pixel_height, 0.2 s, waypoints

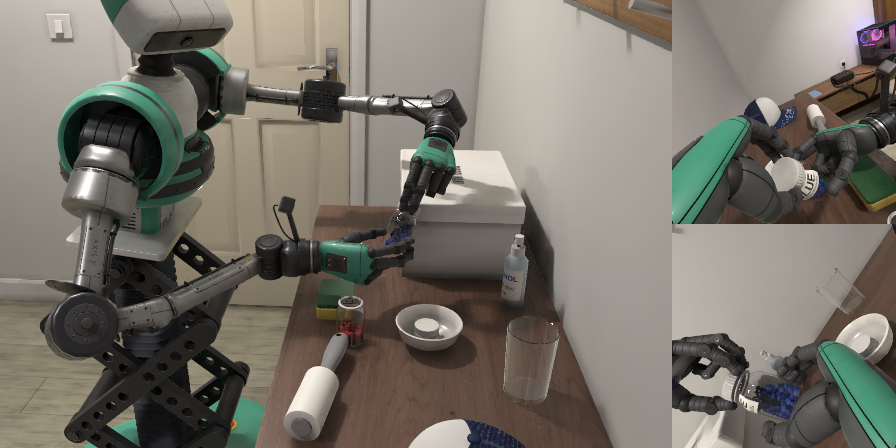R 99 514 1060, 79 -2 62, 62 3 -79, 54, tips 14 13 125, 24 82 126, 6 82 126, -10 42 58, -22 41 52. L 126 458 1083, -34 89 -31, 9 36 93, 32, tips 15 -23 124, 24 -69 125, 6 -71 125, -10 -42 56, -22 -41 51. Camera 639, 0 41 91, 100 1 0

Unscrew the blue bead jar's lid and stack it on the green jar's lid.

R389239126500500500505t501497500i500502500m501502500r500498506l501499505 L407204182500500500486t502478494i499510497m500510497r499500499l501500500
